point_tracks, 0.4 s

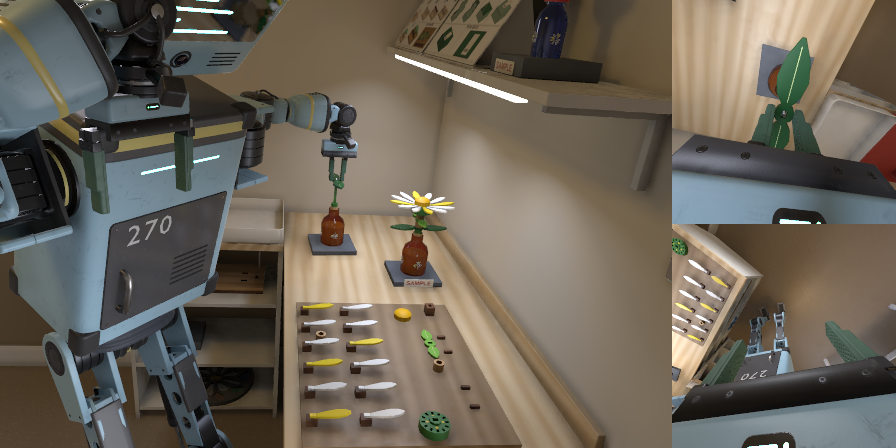R -236 -41 642, -7 93 36, -56 27 -79, 110. L 2 -155 1722, -9 93 36, -98 -2 -18, 26. Base. Camera 733, 7 -93 -36
0: (137.5, 90.9, 0.599)
1: (185.2, 179.5, 0.694)
2: (95.8, 202.3, 0.591)
10: (338.9, 140.6, 1.678)
11: (328.8, 176.0, 1.718)
12: (342.4, 176.5, 1.726)
base: (0.000, 0.000, 0.000)

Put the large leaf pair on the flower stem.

0: (137.6, 90.6, 0.599)
1: (185.2, 179.2, 0.694)
2: (95.8, 202.0, 0.591)
10: (338.8, 141.8, 1.680)
11: (330.4, 177.2, 1.720)
12: (340.7, 177.6, 1.726)
